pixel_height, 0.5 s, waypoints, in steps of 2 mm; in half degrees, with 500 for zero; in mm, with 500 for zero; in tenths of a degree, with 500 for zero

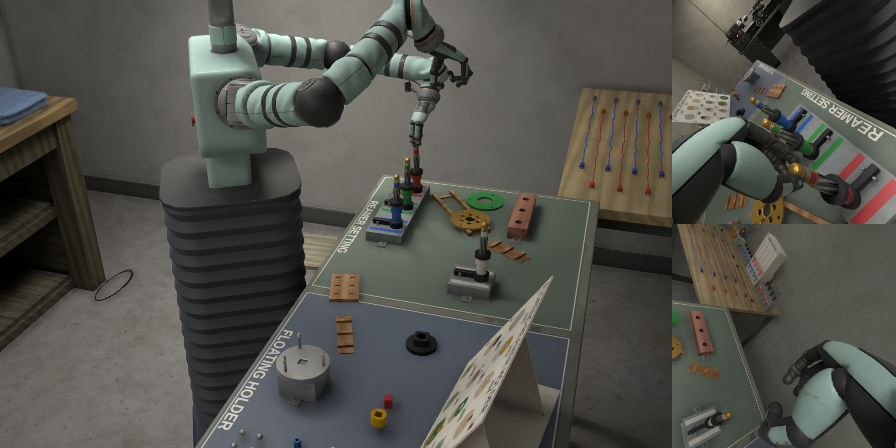R 227 559 1580, 0 100 0, 98 0 18, 14, tips 14 21 91, 14 58 92, 5 36 62. L 204 870 2023, 0 100 0, 39 0 92, 4, tips 12 -30 104, 20 -50 106, 6 -43 104. Base. Camera 1952, -2 49 87, 100 3 0

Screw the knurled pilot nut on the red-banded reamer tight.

R449088696500500500501t500499500i500500500m500500500 L417141541501429499502t500501500i500499500m500499500 B500500500
